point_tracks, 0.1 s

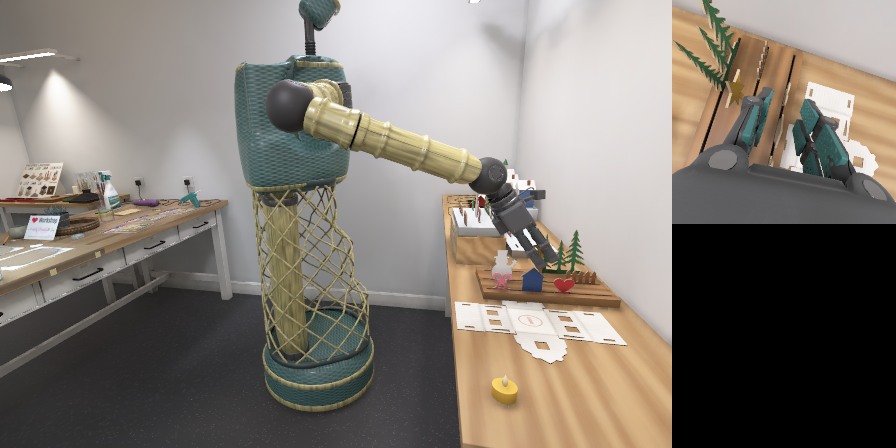R 489 72 837, 60 80 7, -26 28 -92, 38. Base. Camera 434, -5 -96 -27
0: (512.3, 213.1, 0.829)
1: (537.3, 249.2, 0.864)
2: (544.1, 258.0, 0.811)
base: (0.000, 0.000, 0.000)

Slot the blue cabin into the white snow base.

0: (511.3, 216.5, 0.829)
1: (536.5, 253.0, 0.862)
2: (542.7, 260.9, 0.814)
